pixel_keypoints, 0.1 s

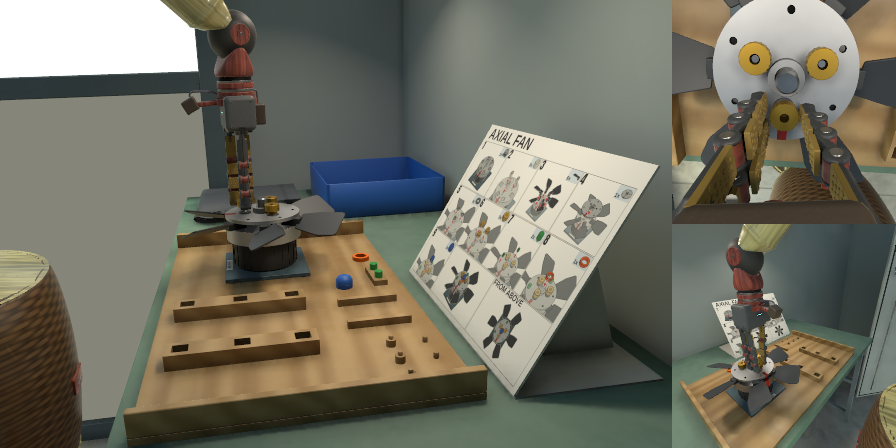R -168 -51 1053, 3 96 27, 29 25 -92, 30. Base. Camera 387, -3 -96 -28

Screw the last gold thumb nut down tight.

R399358498402451502406462494
